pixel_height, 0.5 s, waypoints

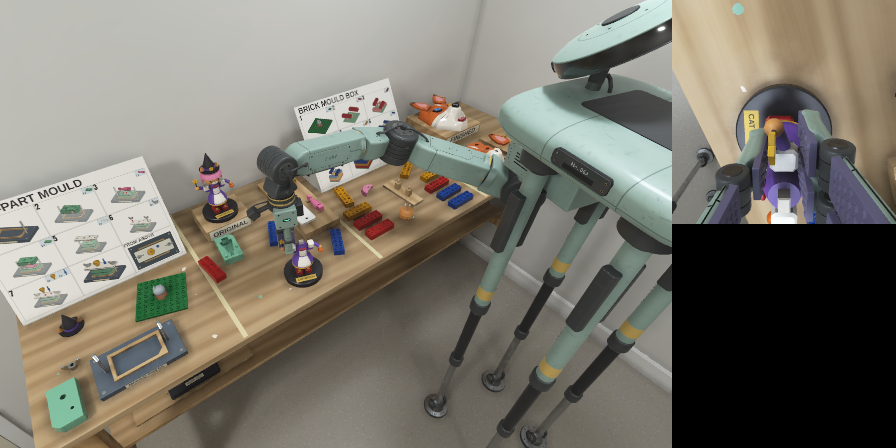R -130 717 711, 0 100 0, -30 0 95, 18. Base. Camera 840, 0 67 74, 100 1 0

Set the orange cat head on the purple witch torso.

R287243124500500500547 B500500500
